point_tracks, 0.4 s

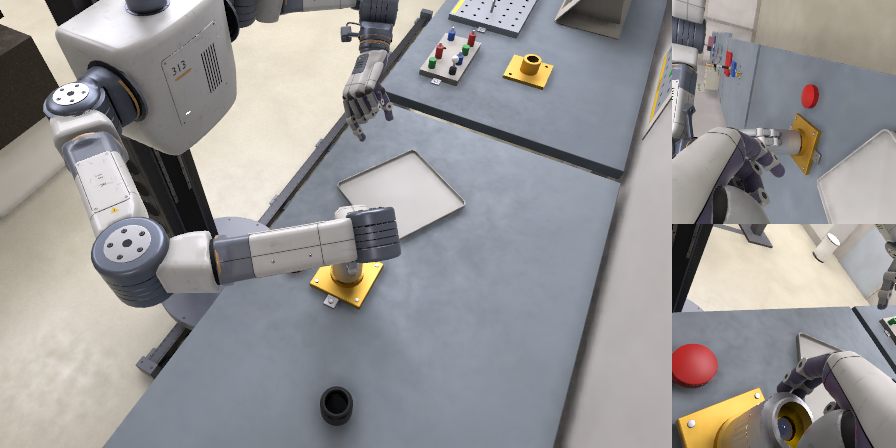R 22 49 895, 0 59 81, -14 -80 59, 69, tips 15 5 124, 24 88 125, 7 89 125, -10 40 66, -21 39 59. L 78 -201 983, 41 81 42, 71 -57 42, 44, tips 15 -6 124, 15 -87 125, 6 -44 74, -10 -41 66, -21 -39 60. Base. Camera 842, 0 -60 -80
0: (348.5, 209.4, 0.798)
1: (351.0, 270.1, 0.869)
2: (343.3, 230.1, 0.921)
3: (0.015, 0.005, 0.124)
4: (0.024, 0.088, 0.125)
5: (0.007, 0.089, 0.125)
6: (-0.010, 0.040, 0.066)
7: (-0.021, 0.039, 0.059)
10: (350.4, 67.4, 0.933)
11: (384.3, 116.1, 0.996)
12: (362.9, 131.4, 0.969)
13: (0.015, -0.006, 0.124)
14: (0.015, -0.087, 0.125)
15: (0.006, -0.044, 0.074)
16: (-0.010, -0.041, 0.066)
17: (-0.021, -0.039, 0.060)
base: (0.000, 0.000, 0.000)

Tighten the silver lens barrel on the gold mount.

0: (348.6, 209.1, 0.798)
1: (353.9, 269.9, 0.869)
2: (340.7, 230.7, 0.920)
4: (0.024, 0.089, 0.125)
10: (350.2, 67.4, 0.933)
11: (384.1, 116.1, 0.996)
12: (362.7, 131.4, 0.969)
13: (0.015, -0.007, 0.124)
14: (0.015, -0.088, 0.125)
16: (-0.010, -0.041, 0.065)
